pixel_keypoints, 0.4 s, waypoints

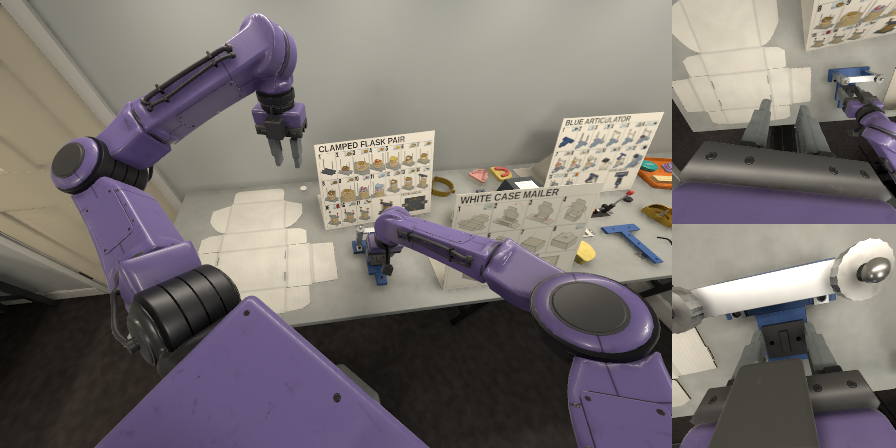R 136 102 723, -1 48 88, 100 -7 6, 53. L -112 -152 528, 0 62 79, 99 13 -10, 35. Base. Head 37 52. Camera 673, 0 -62 -79

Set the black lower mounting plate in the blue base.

R548522492532546494551544493 L442325499 B500500500
